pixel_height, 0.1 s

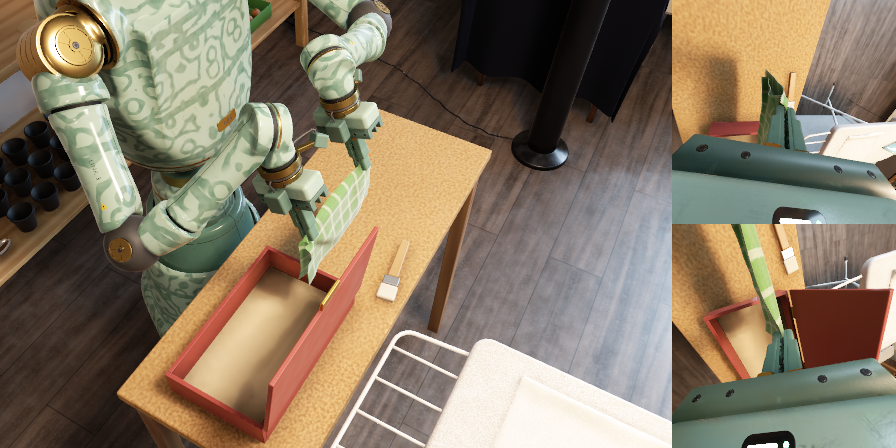R -41 854 682, 30 94 -19, 81 -35 -47, 3. L 53 856 848, 30 94 -17, 81 -35 -47, 3. Base. Camera 1067, 0 77 63, 100 -1 0

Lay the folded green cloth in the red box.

R308231212500500500503 L361161211500500500503 B500451503
